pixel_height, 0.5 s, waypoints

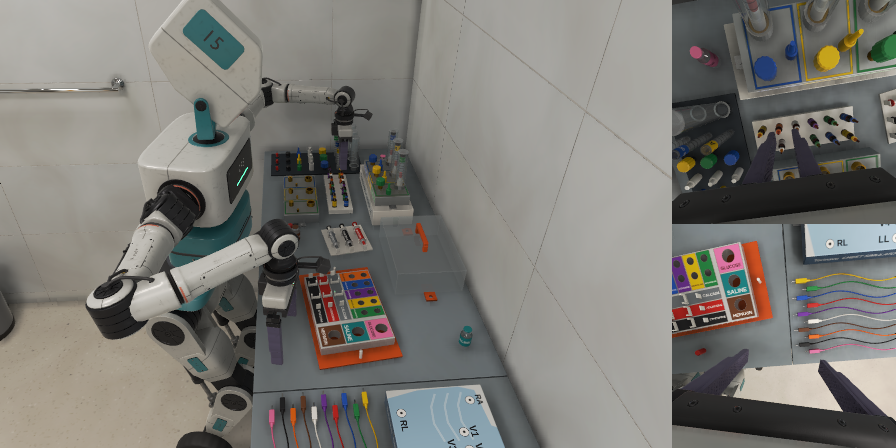R -95 826 750, 0 100 0, -13 0 -99, 128. L 44 888 1642, 0 100 -1, 8 -1 -100, 29. Base. Camera 994, 1 58 82, 100 -2 0

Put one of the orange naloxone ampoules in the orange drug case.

R284333168 L341163100500499500500
